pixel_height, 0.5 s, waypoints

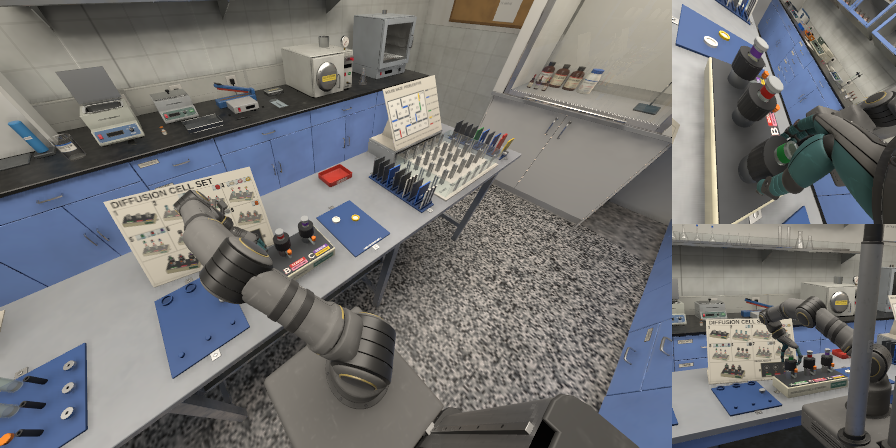R -257 572 414, 0 100 0, 98 0 -21, 60, tips 12 3 105, 18 75 106, 3 75 106. Base. Camera 697, 0 73 68, 100 0 0

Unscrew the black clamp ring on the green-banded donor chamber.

R253251126500486500486t500507500i500494500m500493500 B500500500
